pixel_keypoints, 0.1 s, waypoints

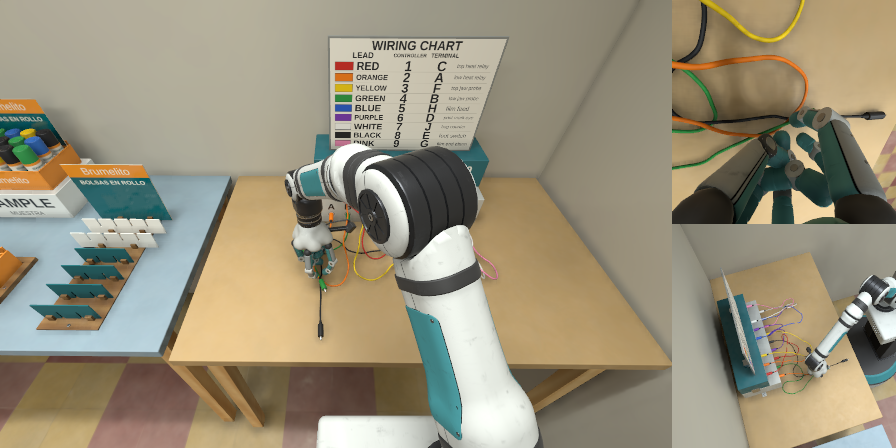R -51 116 840, 8 82 56, -75 42 -51, 23, tips 0 25 105, 22 -7 147, 13 18 146, 5 -11 124, 23 9 79. Base. Head 0 45. Camera 1557, 0 -71 -71

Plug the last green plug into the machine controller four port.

R476514517488562513473574512t500503495i500500500m500499500r508494487l498497513 B500500500 E498502
